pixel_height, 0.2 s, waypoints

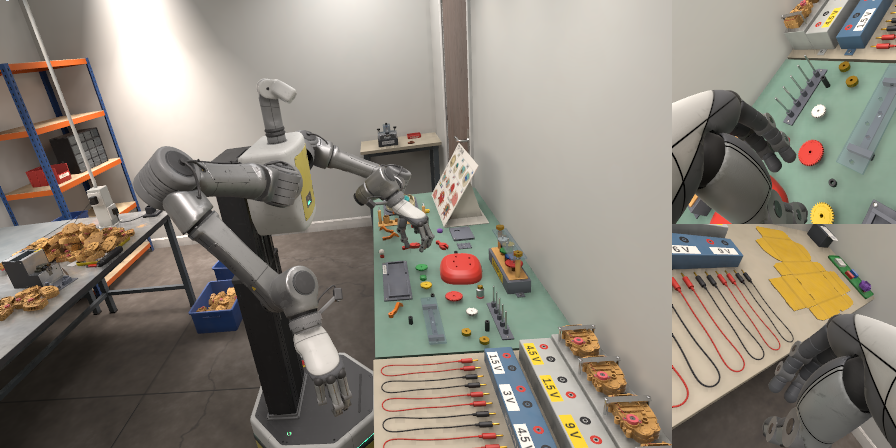R -94 638 646, 0 100 0, 36 0 -93, 22, tips 15 31 134, 26 70 136, 7 70 135, -11 43 71. L 164 630 1247, 0 100 1, -82 -1 57, 38, tips 14 -23 134, 25 -78 135, 7 -78 135, -10 -44 71. Base. Camera 807, -6 38 92, 99 15 0

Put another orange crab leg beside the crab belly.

R335398169500500500501t500500500i500500500r500501499 L404265134499506500501t500500500i500500500m501500500r500500500 B500500500
